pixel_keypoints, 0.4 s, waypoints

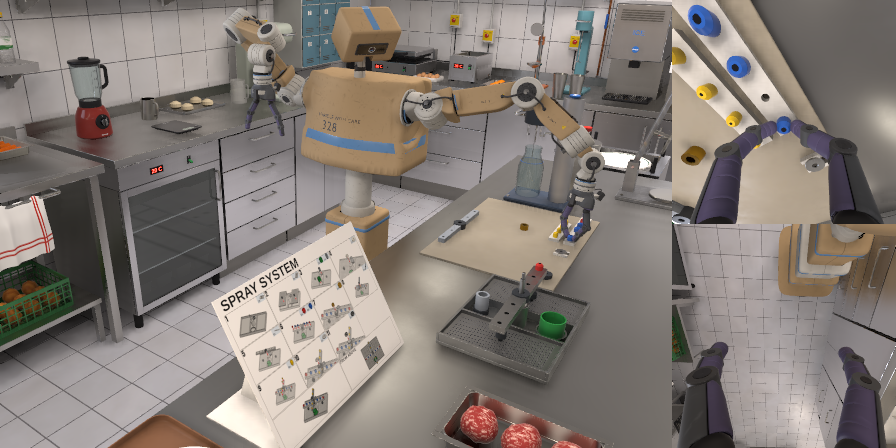R -236 -316 1930, -1 92 40, 83 23 -51, 126, tips 0 -74 146, 0 74 147. L 721 34 1788, -10 93 36, 43 37 -83, 14, tips 0 15 146, 0 -15 146. Base. Camera 774, 1 -92 -40

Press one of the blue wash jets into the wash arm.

L742459499736516502731512496t500479489i500531483 B500500500
